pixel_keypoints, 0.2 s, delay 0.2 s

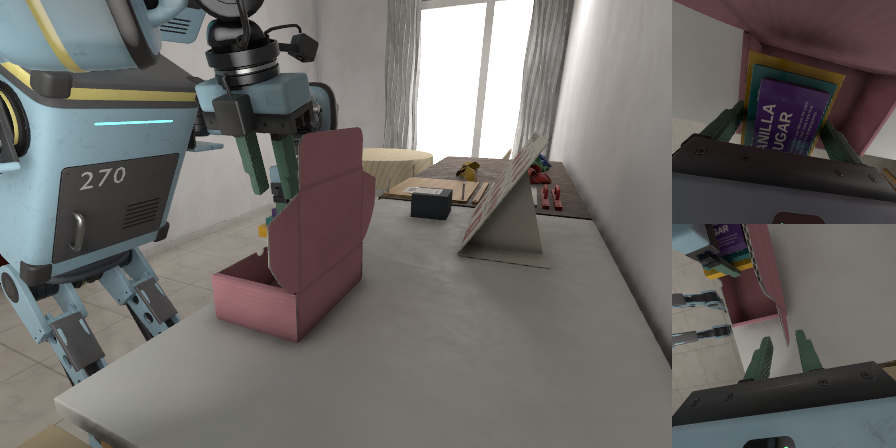R -72 -47 446, 12 82 55, 89 15 -42, 33. L -61 6 704, 6 96 28, -44 28 -85, 99. Base. Camera 331, 0 -96 -30

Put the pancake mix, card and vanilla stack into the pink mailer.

R412281499420434499457441499 L445413433433530435469501437 B500500500
